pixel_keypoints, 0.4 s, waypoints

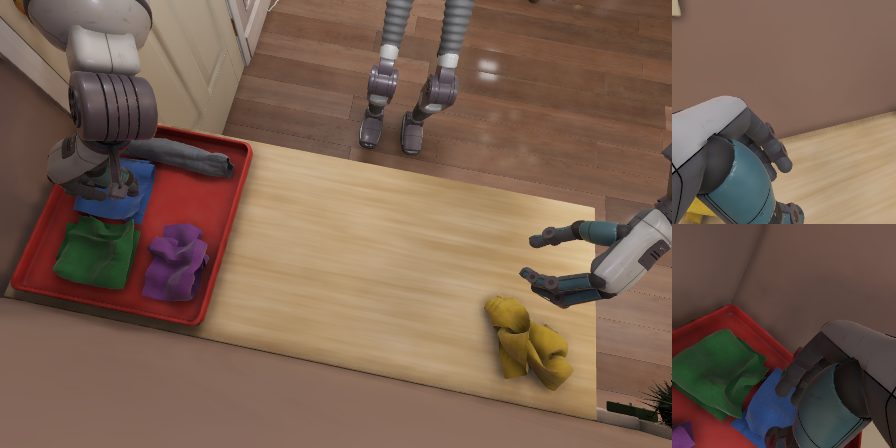R -401 -62 671, -3 28 96, -100 1 -3, 35, tips 22 31 153, 30 86 155, 6 86 155. L 329 56 603, -57 5 82, 32 -90 28, 38, tips 22 -29 154, 30 -87 155, 5 -88 155. Base. Camera 765, 3 -29 -96

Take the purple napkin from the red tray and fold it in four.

R291460545340497536308490539t500499500i500500500m500500500 L789553501703528500697573502t500500500i500500500m500500500
